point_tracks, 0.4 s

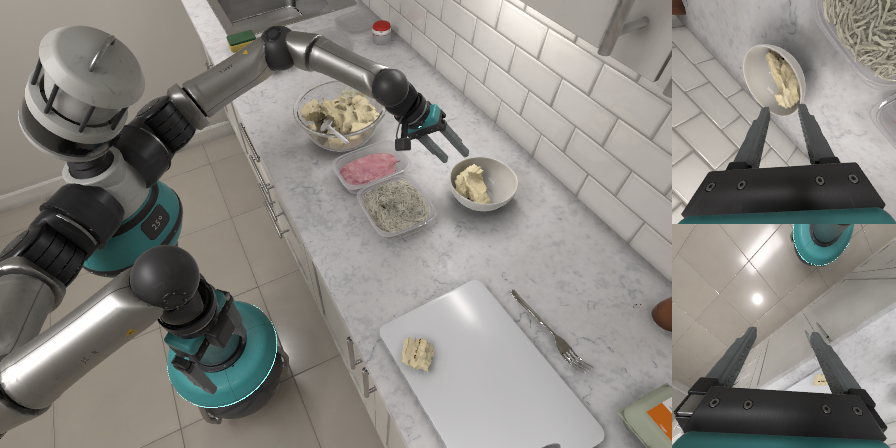R -165 197 650, 8 61 79, 35 -75 55, 80. L 260 -155 973, 68 47 56, -68 13 72, 41. Camera 812, -8 -61 -79
0: (197.3, 320.6, 0.556)
1: (206.1, 388.6, 0.623)
2: (239.5, 326.2, 0.678)
10: (421.5, 120.6, 0.906)
11: (440.5, 156.5, 0.995)
12: (464.8, 149.6, 0.951)

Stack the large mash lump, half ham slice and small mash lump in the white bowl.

0: (197.4, 320.4, 0.556)
1: (206.1, 388.6, 0.623)
2: (239.6, 326.2, 0.678)
10: (411.2, 116.3, 0.917)
11: (431.2, 147.0, 1.012)
12: (443.8, 156.0, 0.971)
